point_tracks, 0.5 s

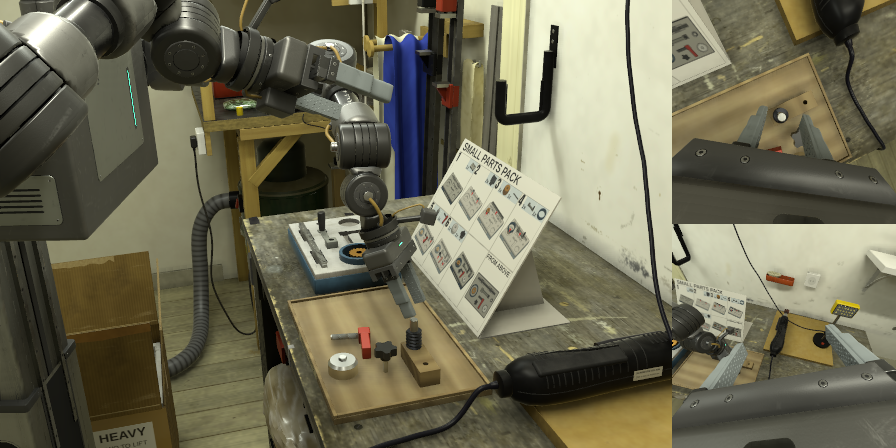R 22 -145 851, 86 24 45, 47 -3 -88, 110. L 131 135 1231, 41 89 18, -39 35 -85, 46. Camera 722, -4 -92 -38
0: (261.4, 66.0, 0.797)
1: (328.1, 109.7, 0.908)
2: (382.6, 89.6, 0.793)
10: (383.8, 239.5, 1.209)
11: (405.9, 310.8, 1.203)
12: (417.5, 293.5, 1.259)

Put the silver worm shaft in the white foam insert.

10: (384.5, 265.6, 1.228)
11: (406.3, 335.9, 1.222)
12: (418.0, 317.5, 1.278)
